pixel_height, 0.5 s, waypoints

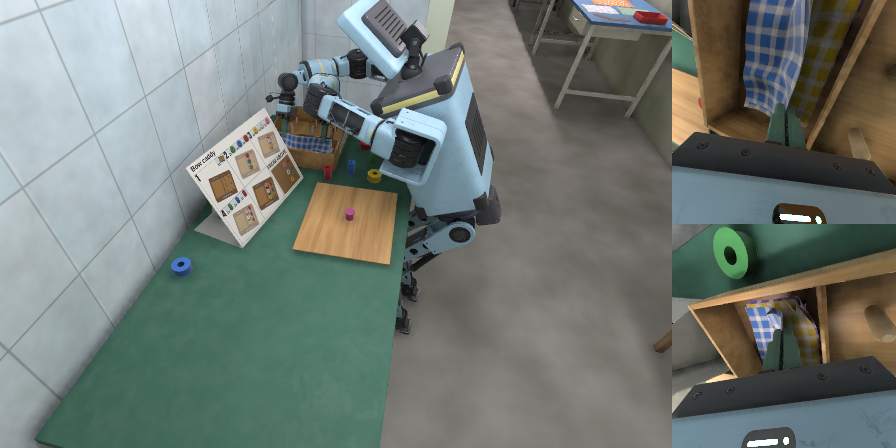R -191 846 1454, -8 92 -38, 22 39 90, 2. L -25 846 1414, -9 93 -37, 20 38 91, 2. Base. Camera 912, 2 68 73, 100 -3 0

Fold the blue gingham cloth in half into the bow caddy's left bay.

R284135053500500500498 L323141053500498500498 B499500500
